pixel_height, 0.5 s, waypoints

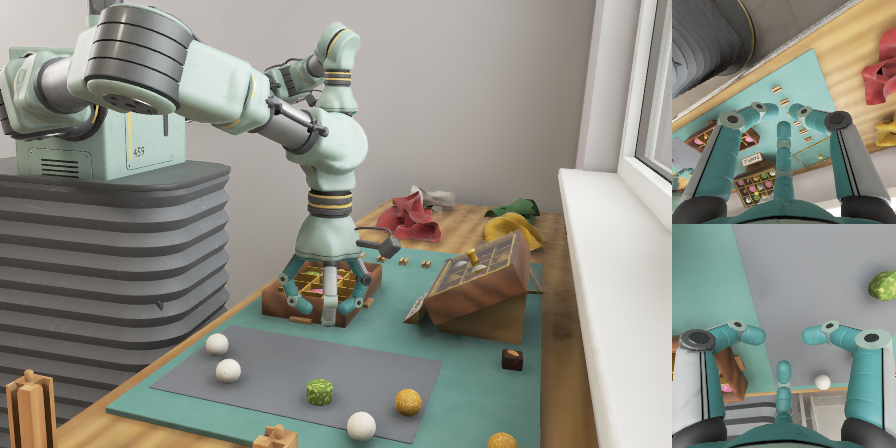R -2 320 813, 0 100 0, -82 0 -57, 44, tips 0 -30 132, 26 15 133, -26 15 133. L 4 154 1382, 1 100 -1, 31 0 95, 15, tips 0 15 147, 14 -8 147, -13 -8 147. Base. Camera 384, 1 22 97, 100 -4 0

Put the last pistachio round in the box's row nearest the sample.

R318363059500493501501t500501500i499499500m500500500 L334153230500500500501t500501500i499501500m501501500 B500500500
